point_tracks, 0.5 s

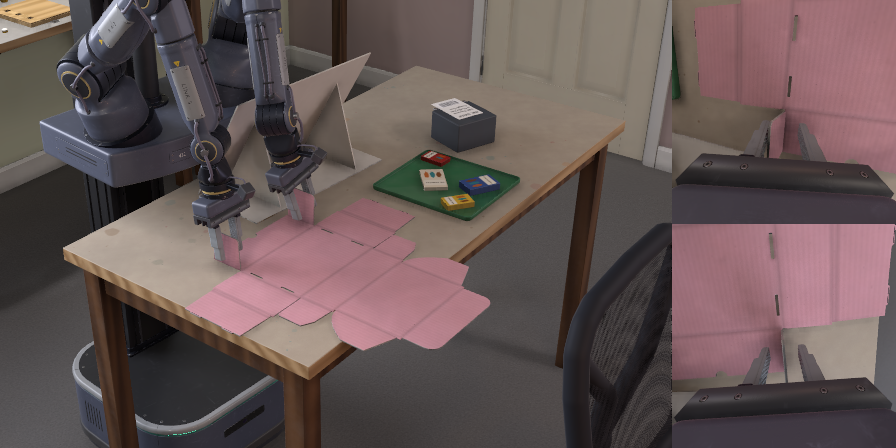R -215 50 2040, 11 90 41, -62 39 -68, 40. L -69 -35 2188, 24 80 55, -61 56 -56, 40. Base. Camera 1897, 0 -87 -50
0: (218.1, 192.9, 1.991)
1: (237.7, 242.1, 2.060)
2: (217.1, 254.1, 2.020)
10: (287.9, 160.0, 2.122)
11: (293.9, 214.7, 2.171)
12: (311.5, 199.0, 2.205)
base: (0.000, 0.000, 0.000)

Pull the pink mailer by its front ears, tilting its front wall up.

0: (217.7, 192.8, 1.991)
1: (230.6, 245.9, 2.047)
2: (223.7, 249.9, 2.033)
10: (287.7, 159.8, 2.122)
11: (299.5, 209.2, 2.182)
12: (305.4, 204.0, 2.194)
